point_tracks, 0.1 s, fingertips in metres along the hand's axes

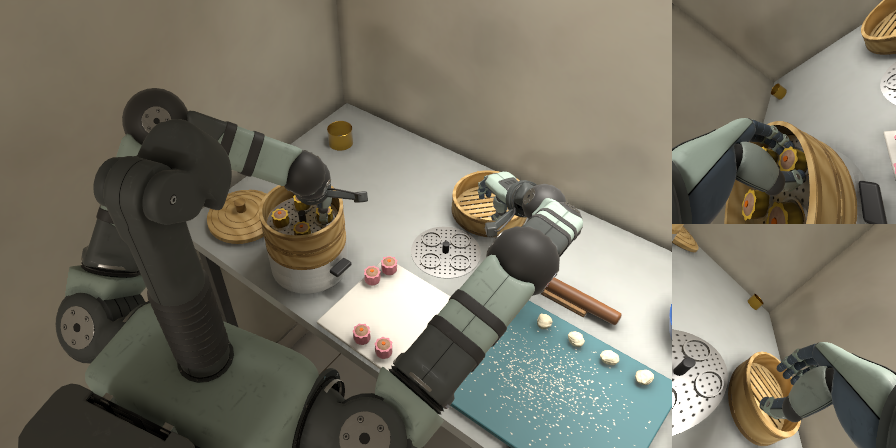R 305 -37 1292, -2 43 90, -30 -86 40, 38, tips 12 14 104, 18 65 106, 3 65 105, -11 65 102. L -23 -23 1246, 7 69 72, 3 72 -69, 27, tips 12 -18 105, 20 -57 105, 5 -58 105, -9 -36 49. Base. Camera 1022, -7 -69 -72
0: (504.5, 174.1, 1.183)
1: (494.7, 216.7, 1.280)
2: (483.1, 191.9, 1.303)
3 thumb: (0.012, 0.014, 0.104)
4 index: (0.018, 0.065, 0.106)
5 middle: (0.003, 0.065, 0.105)
6 ring: (-0.011, 0.065, 0.102)
10: (317.5, 163.5, 1.160)
11: (323.3, 219.7, 1.230)
12: (322.8, 202.4, 1.263)
13 thumb: (0.012, -0.018, 0.105)
14 index: (0.020, -0.057, 0.105)
15 middle: (0.005, -0.058, 0.105)
16 ring: (-0.009, -0.036, 0.049)
base: (0.000, 0.000, 0.000)

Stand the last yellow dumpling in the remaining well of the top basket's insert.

0: (515.5, 185.9, 1.193)
1: (503.6, 224.1, 1.294)
2: (494.7, 197.9, 1.315)
4 index: (0.018, 0.064, 0.105)
10: (317.9, 162.8, 1.159)
11: (323.8, 221.9, 1.224)
12: (323.1, 199.3, 1.267)
13 thumb: (0.012, -0.010, 0.105)
14 index: (0.020, -0.067, 0.105)
15 middle: (0.005, -0.067, 0.105)
16 ring: (-0.009, -0.035, 0.052)
